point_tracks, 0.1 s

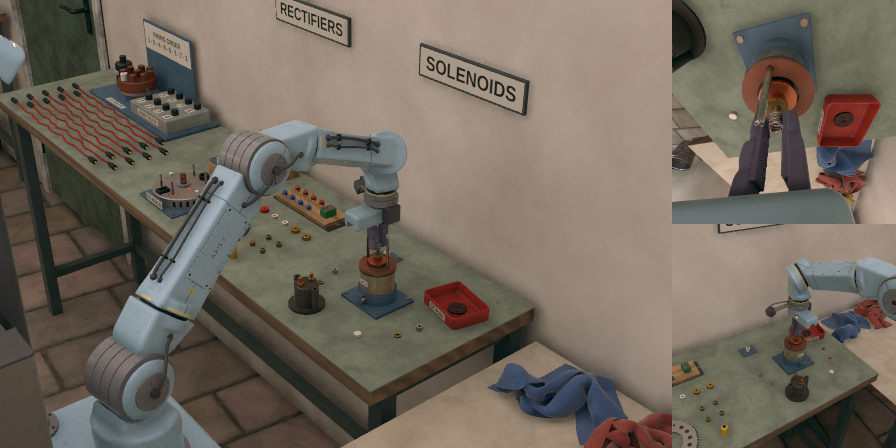R 90 34 1890, 1 88 48, 79 -30 53, 13. Camera 1080, -1 -88 -48
0: (380.1, 187.0, 1.833)
1: (373.0, 242.4, 1.881)
2: (385.5, 237.4, 1.899)

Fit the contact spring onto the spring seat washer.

0: (380.1, 189.3, 1.836)
1: (373.9, 244.2, 1.885)
2: (384.6, 239.9, 1.900)
